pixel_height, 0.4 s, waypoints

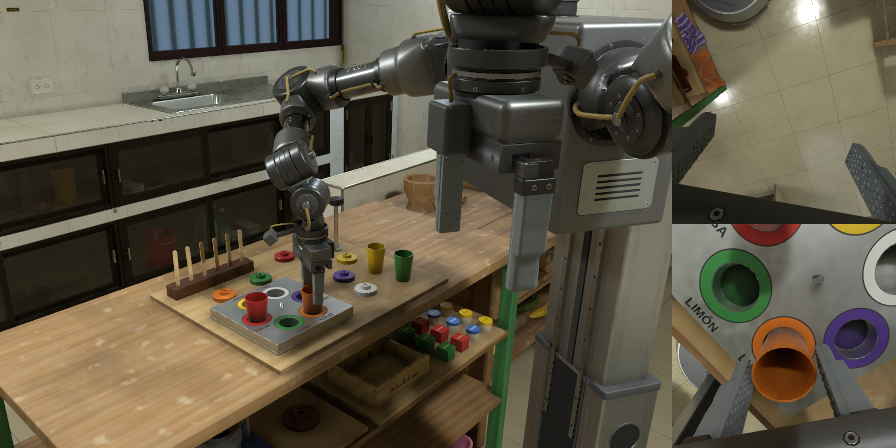R -51 596 1192, 0 100 0, -39 0 92, 52. L 115 187 461, 0 100 0, 27 0 -96, 110. Base. Camera 677, 0 35 94, 100 0 0

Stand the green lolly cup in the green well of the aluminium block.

R312286093500500500505 L480241490 B500500500
